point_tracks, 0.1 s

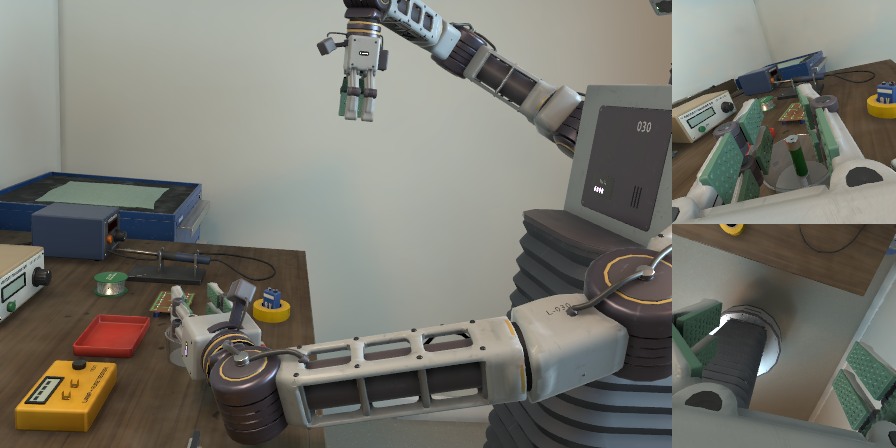R 36 -202 1064, -9 97 23, -8 -24 97, 112. L -192 113 767, -46 -27 85, 88 -4 47, 37. Camera 389, 10 -97 -23
0: (360.4, 52.2, 1.036)
1: (358.0, 119.6, 1.001)
2: (349.9, 115.5, 1.128)
10: (220.4, 344.3, 0.665)
11: (215.9, 302.7, 0.780)
12: (174.5, 307.1, 0.753)

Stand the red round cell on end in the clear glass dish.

0: (360.6, 52.2, 1.036)
1: (358.2, 119.5, 1.000)
2: (350.1, 115.5, 1.128)
10: (225.6, 326.4, 0.652)
11: (223.3, 292.6, 0.770)
12: (178.3, 296.6, 0.743)
